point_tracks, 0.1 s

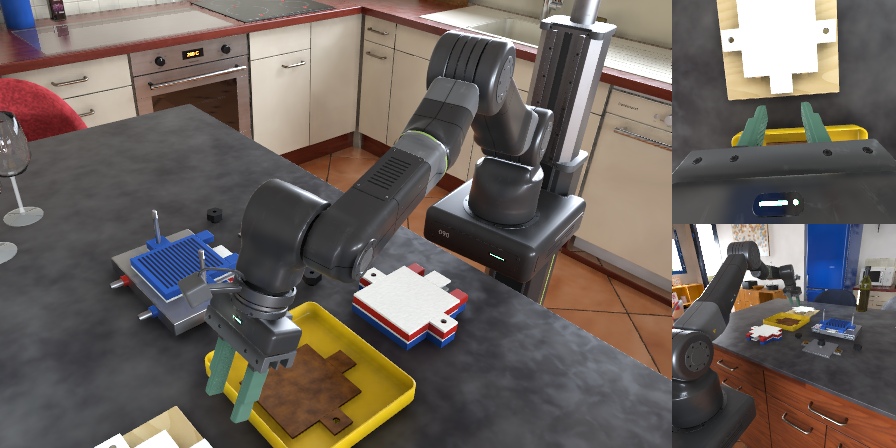R -124 201 682, -32 91 26, -67 -41 62, 42. Base. Camera 628, 4 -85 -53
0: (257.2, 305.6, 0.650)
1: (243.4, 412.3, 0.662)
2: (213.3, 380.4, 0.701)
base: (0.000, 0.000, 0.000)

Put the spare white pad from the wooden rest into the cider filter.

0: (249.9, 311.4, 0.643)
1: (232.5, 419.9, 0.652)
2: (202.7, 387.0, 0.690)
